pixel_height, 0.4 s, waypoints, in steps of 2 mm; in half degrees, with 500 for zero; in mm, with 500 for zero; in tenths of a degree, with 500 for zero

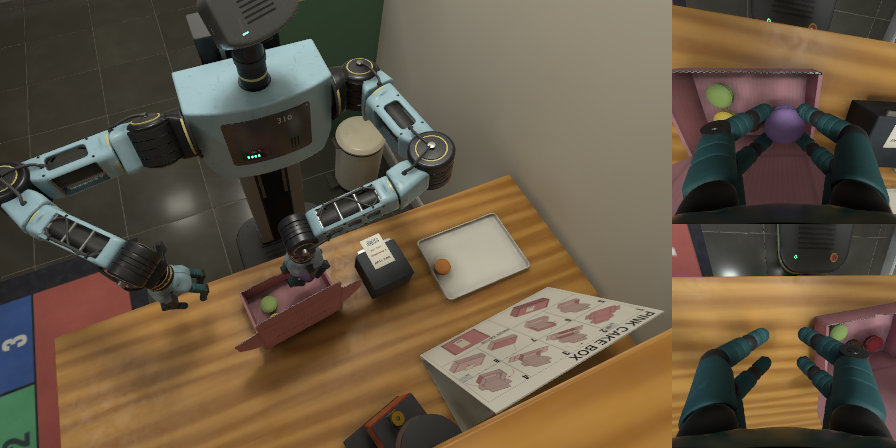R -322 854 260, 12 99 5, 92 -13 37, 29, tips 18 -23 131, 19 23 132, -19 23 131, -19 -23 132. L -59 888 327, 2 100 1, 87 -2 49, 25, tips 19 21 130, 19 -20 131, -19 -20 130, -19 21 131. Base. Camera 1795, 1 89 46, 100 -2 0

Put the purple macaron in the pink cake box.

R190293470500500500499i500500500m500500500r500500500 L286290419499500501485t500497499i500507498m500506498r500492498 B500500500
